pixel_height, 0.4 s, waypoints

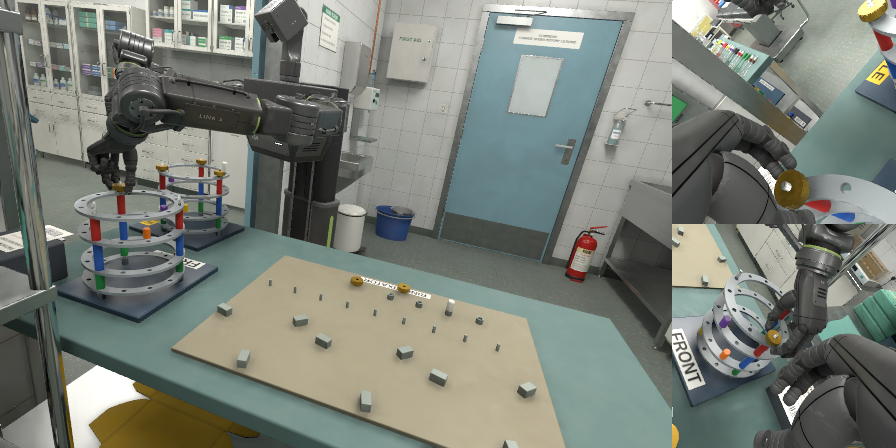R -439 141 860, 0 100 0, 19 0 -98, 30, tips 13 18 105, 20 61 105, 5 61 105, -8 34 55, -18 33 50. L -391 220 711, 0 100 0, 86 0 -51, 33, tips 13 -16 104, 20 -62 105, 6 -62 105, -8 -33 53, -18 -33 47. Base. Camera 400, 4 33 94, 99 -13 0

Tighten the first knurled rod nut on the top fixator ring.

R132132259500501500499t500500500i500499500m501499500r500500499l500500500 L119183183500464500500t500500500i500500500m500499500r500500501l501500503 B500500500
